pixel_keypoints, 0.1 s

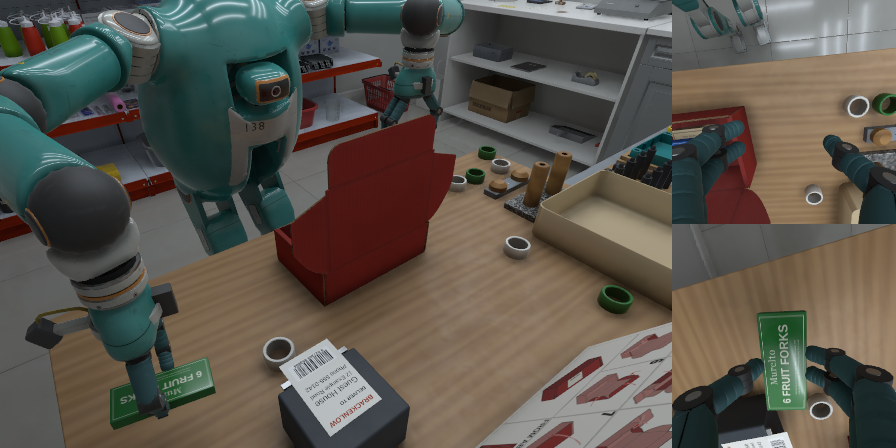R -202 183 474, 3 83 56, -40 -50 77, 40, tips 0 -28 145, 12 28 146, -12 28 146. L 159 -186 887, 2 82 57, 89 -27 36, 79, tips 0 48 146, 12 -48 147, -12 -47 147. Base. Camera 1335, -2 -82 -58

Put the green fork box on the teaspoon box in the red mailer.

R312552560343688568338648540t500514496i500490498m500491498 L578283500593362501553376499t500500500i500500500m500500500 B500500500
